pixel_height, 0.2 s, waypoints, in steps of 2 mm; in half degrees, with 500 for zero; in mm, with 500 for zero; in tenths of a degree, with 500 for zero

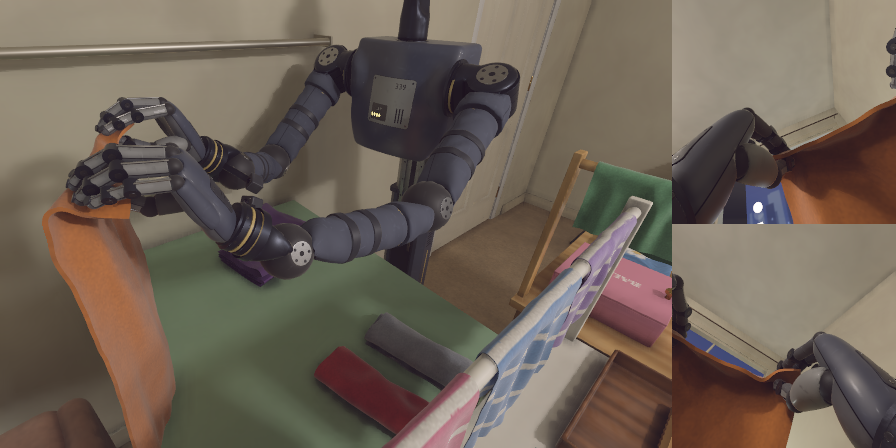R -301 156 468, -69 -5 -72, 6 -100 0, 0, tips 17 43 122, 23 56 126, 5 54 126, -12 47 121, -27 49 109. L -236 155 311, -93 -6 -38, -6 100 0, 0, tips 16 -42 123, 16 -58 126, 4 -55 127, -13 -48 121, -27 -51 110. Base. Camera 1441, 1 53 85, 100 -3 0

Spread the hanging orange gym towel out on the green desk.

R079136643500500500500t503527486i497481491m500489494r500500500l500501500 L066187643503498497500t504472486i503521491m500512493l500500500 B500500500
